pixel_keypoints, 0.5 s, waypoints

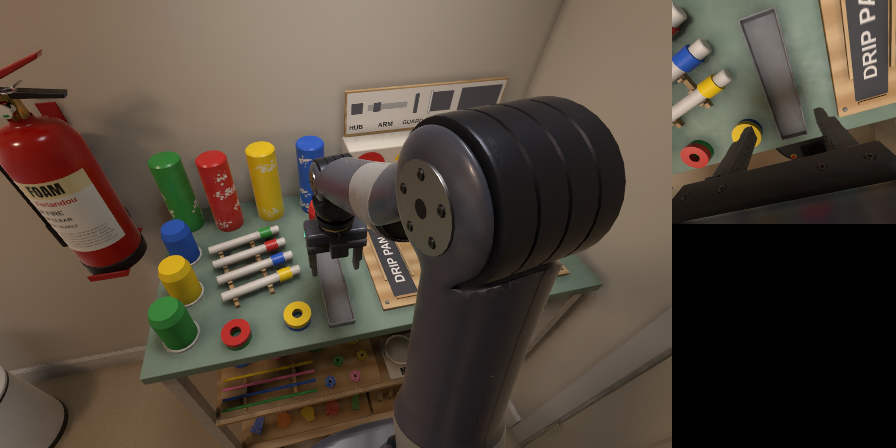R -2 86 671, 0 71 70, 98 -14 14, 76. Base. Head -12 44. Camera 637, 0 -72 -69

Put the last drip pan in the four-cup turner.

R496521617475579603516569602 B500500500
